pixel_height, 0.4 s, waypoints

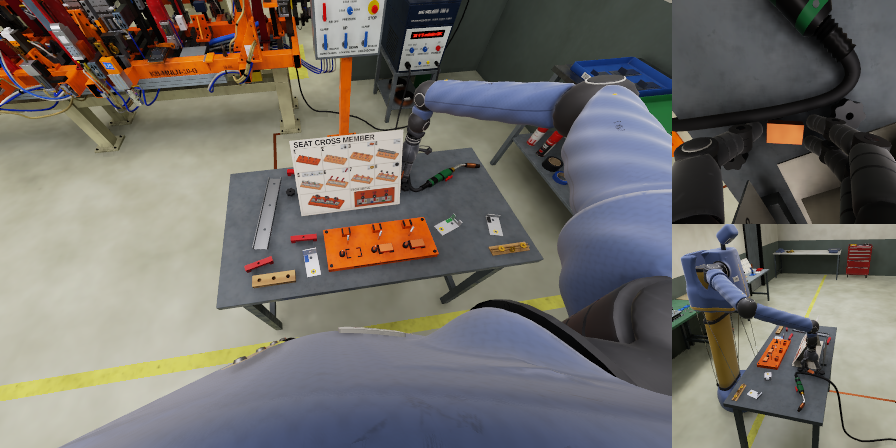R 300 820 781, 0 100 0, -30 0 -95, 56, tips 0 -40 177, 15 39 178, -15 39 178. Base. Head -8 58. Camera 843, 0 85 52, 100 0 0

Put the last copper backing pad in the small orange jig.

R401172024500500500485t500507500i500493500m500493500 B500500500 E504498
